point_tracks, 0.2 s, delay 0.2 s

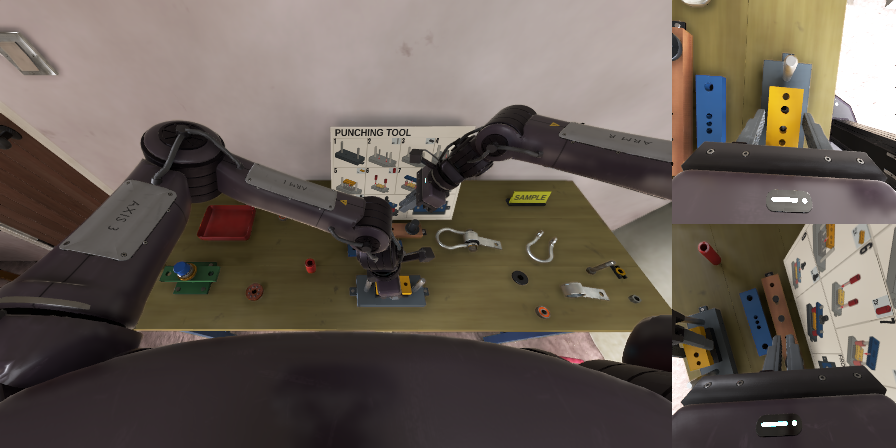R 191 -50 625, -41 42 81, 20 -82 53, 7. L 150 157 588, 34 51 79, 0 84 -54, 54. Base. Head 0 57. Camera 652, 0 -54 -84
0: (436.9, 180.5, 0.528)
1: (403.1, 208.8, 0.618)
2: (403.5, 201.3, 0.632)
10: (384.7, 266.6, 0.493)
11: (394.3, 297.2, 0.568)
12: (390.4, 269.4, 0.608)
base: (0.000, 0.000, 0.000)
head: (0.000, 0.995)

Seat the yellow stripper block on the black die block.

0: (436.7, 180.5, 0.528)
1: (403.0, 209.1, 0.618)
2: (403.4, 201.2, 0.633)
10: (399.9, 262.2, 0.475)
11: (396.2, 295.3, 0.554)
12: (392.3, 266.9, 0.595)
base: (0.000, 0.000, 0.001)
head: (0.002, 0.992)
